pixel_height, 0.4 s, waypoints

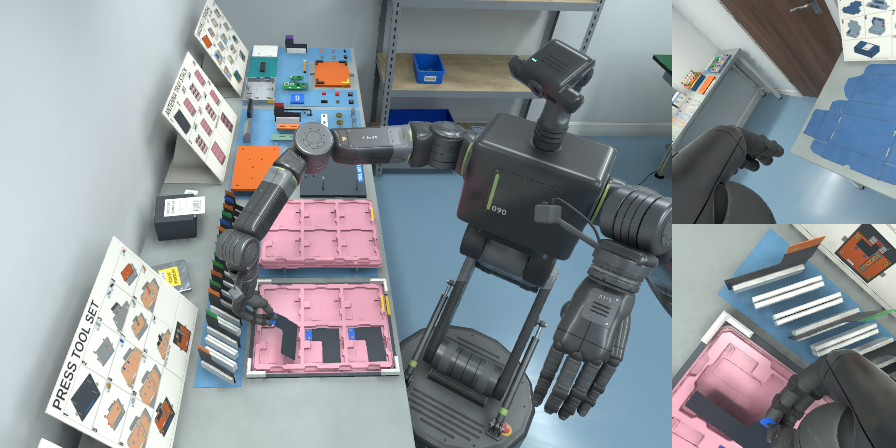R -118 1012 776, 69 72 2, -72 69 -4, 0, tips 15 41 124, 24 53 125, 7 52 125, -10 43 56, -22 42 51. L 316 608 395, 0 100 0, 53 0 85, 96, tips 15 12 123, 21 -106 124, 4 -106 125, -13 -107 122, -28 -104 102. Base. Camera 1095, 3 67 74, 100 -4 0

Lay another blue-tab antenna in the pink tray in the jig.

R269317082499498499500t501512496i499495499m499494497r500499500l500500500 L554366487 B500500500
